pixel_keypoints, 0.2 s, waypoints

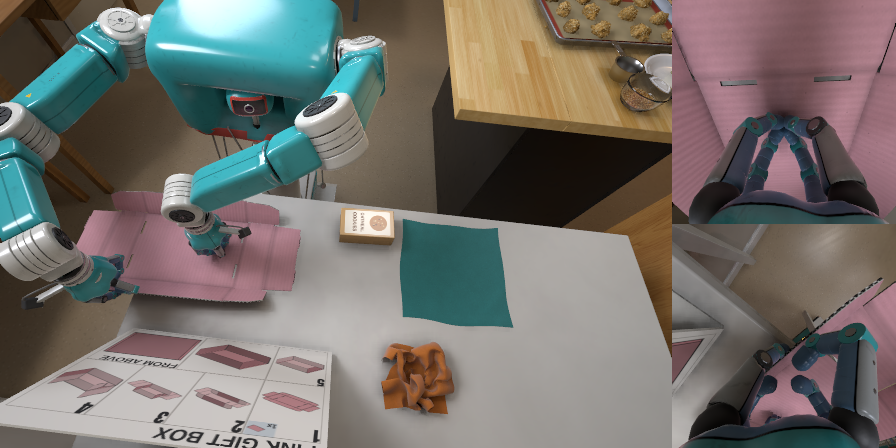R -460 141 678, -4 47 88, 13 -87 47, 6, tips 0 0 123, 19 0 91, 0 20 91, -19 0 91. L -279 57 761, -5 47 88, 61 71 -35, 2, tips 0 8 123, 8 0 123, 0 -8 123, -8 0 123. Base. Camera 1488, 5 -46 -88

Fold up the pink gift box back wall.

R246567499282602502286589498t500507496i500500501m500500500r500500501 L368504521387545517381531520t500500501i502500501m500497502r499500501 B500500500
